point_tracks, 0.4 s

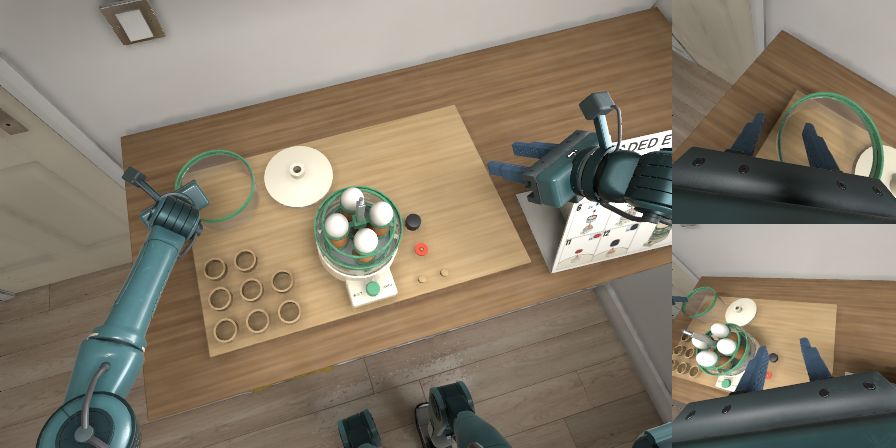R 266 -100 595, -43 -28 86, 79 -58 21, 44. L -324 -49 784, -36 -21 91, 81 -56 20, 54. Base. Camera 1682, -2 -36 -93
0: (584.6, 170.1, 0.492)
1: (493.2, 169.1, 0.588)
2: (522.3, 146.5, 0.602)
10: (174.3, 209.1, 0.675)
11: (191.1, 188.8, 0.791)
12: (158.6, 208.7, 0.777)
base: (0.000, 0.000, 0.000)

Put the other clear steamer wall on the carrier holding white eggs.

0: (584.5, 170.0, 0.492)
1: (493.1, 169.1, 0.588)
2: (522.2, 146.5, 0.602)
10: (182.8, 216.7, 0.704)
11: (195.1, 197.9, 0.818)
12: (170.0, 213.5, 0.807)
